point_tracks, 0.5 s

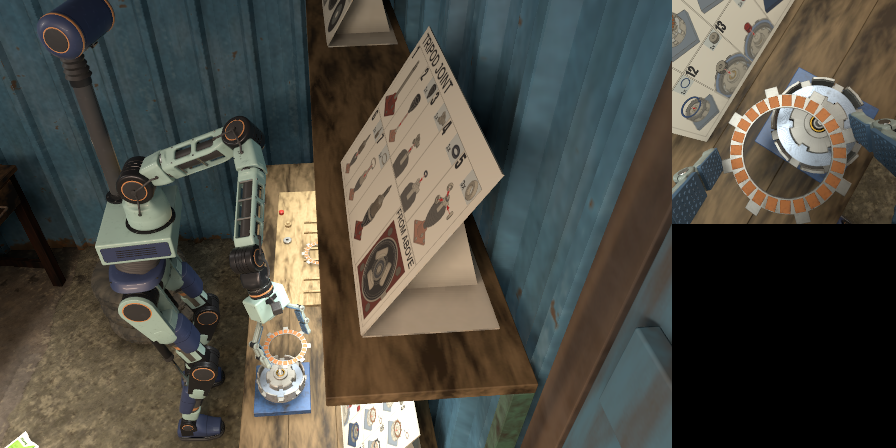R -128 329 1462, 32 86 39, -66 50 -56, 133. Base. Camera 2135, -2 -76 -65
0: (270.1, 311.0, 1.415)
1: (306.6, 329.9, 1.505)
2: (265.3, 365.9, 1.420)
base: (0.000, 0.000, 0.000)

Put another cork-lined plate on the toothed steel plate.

0: (264.7, 335.1, 1.405)
1: (300.5, 354.1, 1.491)
2: (262.1, 388.7, 1.413)
